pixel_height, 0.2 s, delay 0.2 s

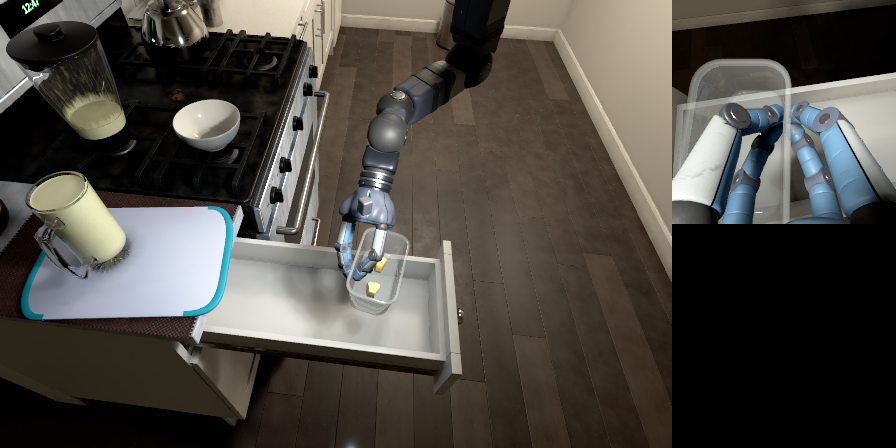R 41 577 345, -22 63 -75, -56 55 63, 2, tips 0 -10 146, 8 1 147, 0 8 147, -10 -1 145. Base. Camera 774, 1 79 62, 100 -2 0

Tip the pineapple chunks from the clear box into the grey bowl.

R318249216501523504498t501515491i477498485m502474482r516505490 B500500500
